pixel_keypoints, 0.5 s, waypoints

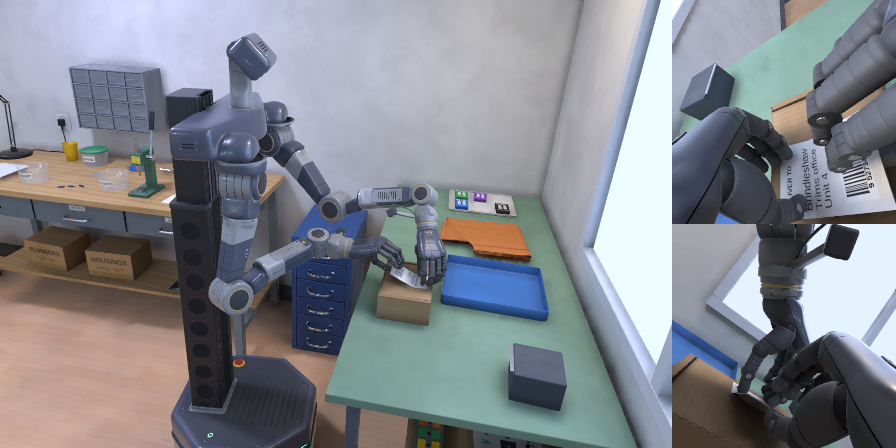R 174 120 1457, 72 68 11, 65 -62 -44, 19, tips 15 28 124, 21 63 126, 4 62 125, -12 62 121, -28 65 110. L 250 153 1448, -3 92 40, -9 -40 91, 36, tips 15 -21 125, 21 -72 125, 4 -72 125, -12 -73 122, -27 -75 109. Base. Camera 816, 3 -91 -41

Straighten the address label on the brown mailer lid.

R529518500555563499562555501t499503500i500500500m500500500r500500500l500500500 L589524502582573499586586505t499498500i500500500m499498501r500500500l500501500 B500500500
